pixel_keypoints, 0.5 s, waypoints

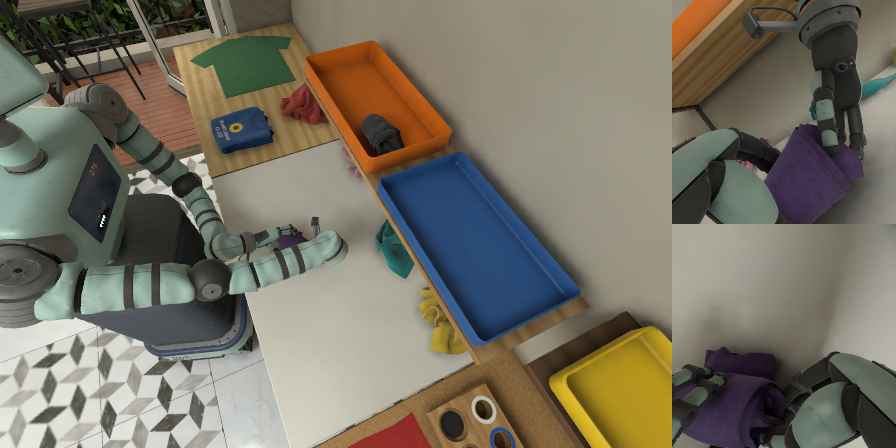R -110 91 965, -84 12 53, 54 23 81, 8, tips 13 27 105, 18 48 105, 4 48 106. L -152 60 987, 53 31 79, -68 72 17, 64, tips 13 -1 105, 18 -77 106, 3 -79 105. Base. Camera 1696, 1 -51 -86

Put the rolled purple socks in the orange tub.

R496538500462542504466544496t500503499i500498499m500501500 L425511503445539502459515505t500489500i500508500m500506500
